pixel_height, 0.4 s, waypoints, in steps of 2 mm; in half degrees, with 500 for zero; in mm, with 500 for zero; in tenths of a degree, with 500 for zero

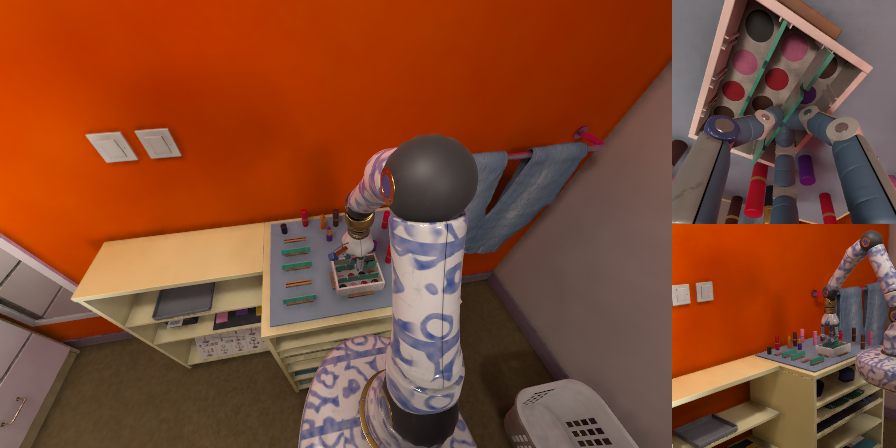R 64 648 439, 2 100 0, -16 0 99, 0, tips 0 -8 146, 5 5 145, -5 4 146. Base. Camera 1551, 0 73 68, 100 0 0

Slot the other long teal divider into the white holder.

R355264446500500500529t501525484i473483475m526478474 B500500500
